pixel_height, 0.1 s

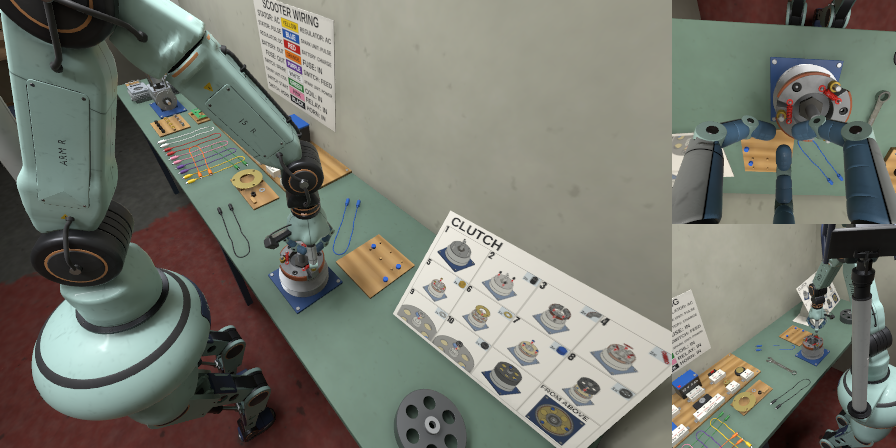R -67 582 447, 0 100 0, -19 0 98, 21, tips 0 -19 133, 16 9 133, -16 9 132. Base. Camera 736, -1 73 68, 100 2 0

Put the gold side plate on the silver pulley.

R306243174500500500501t500500500i500500500m501500500 B500500500
